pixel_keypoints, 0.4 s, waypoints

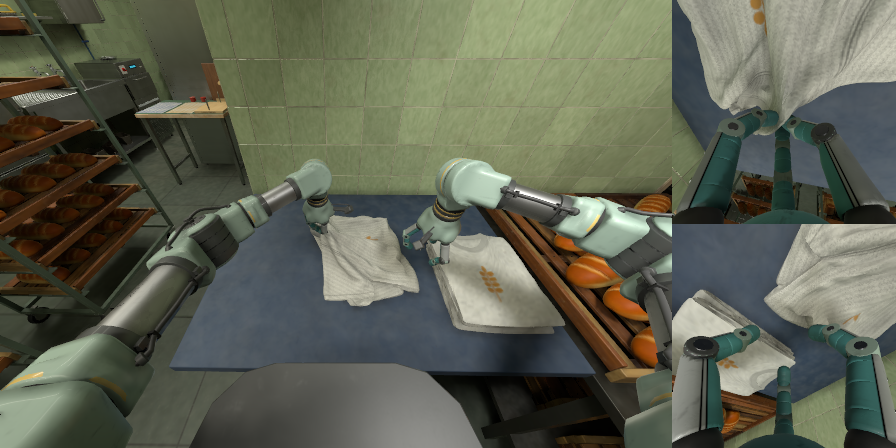R 240 66 601, 2 61 79, -25 -76 60, 62, tips 0 -39 146, 34 20 147, -34 20 146. L -52 17 749, 0 56 83, 42 75 -51, 1, tips 0 4 147, 13 -8 147, -4 -5 149. Base. Head 0 42. Camera 652, 0 -74 -67

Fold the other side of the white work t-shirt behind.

R603494500597557496580515504t500500500i500500500m500500500 L478452478483489490479476495t500481488i479513486m526516480 B500500500
